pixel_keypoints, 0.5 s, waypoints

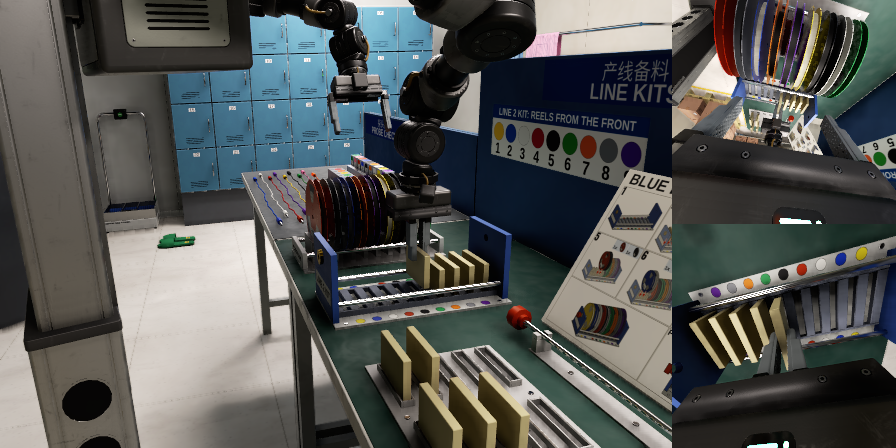R 153 54 975, 3 96 28, -97 10 -23, 10. L 61 -222 1191, 15 96 -22, 97 -10 23, 110. Base. Camera 413, -3 -96 -28

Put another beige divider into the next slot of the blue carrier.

R581472508584562507575564509 L517284500552352500498357500 B500500500
